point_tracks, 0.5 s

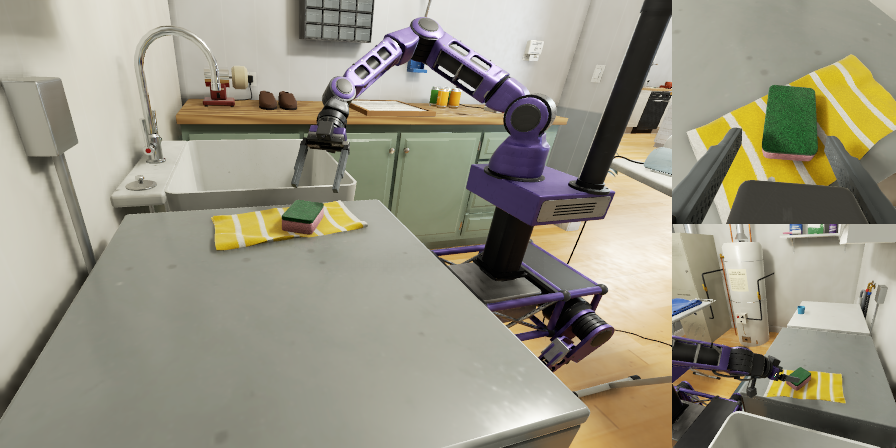R -43 -86 736, -20 91 -36, -97 -14 19, 79. Camera 319, 5 -90 -44
0: (326.6, 136.7, 0.779)
1: (337.1, 185.7, 0.727)
2: (292.7, 180.1, 0.745)

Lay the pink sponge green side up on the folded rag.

0: (342.6, 117.0, 0.797)
1: (354.3, 163.4, 0.744)
2: (310.4, 158.6, 0.763)
